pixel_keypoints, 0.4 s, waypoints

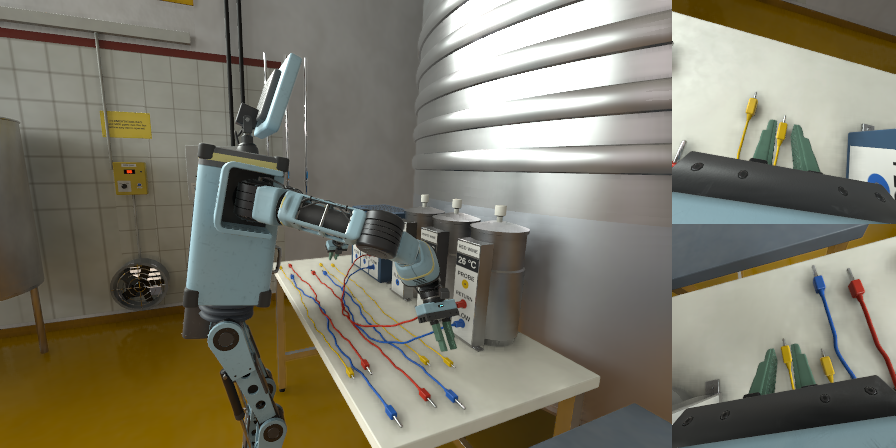R 313 341 889, 19 91 -38, -94 5 -35, 21. L -16 182 1732, -22 71 67, 93 -6 36, 21. Base. Camera 546, 1 -98 -18

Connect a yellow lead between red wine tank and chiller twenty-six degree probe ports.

R596633508615695509603700508 L501536504500558503493559503 B500500500
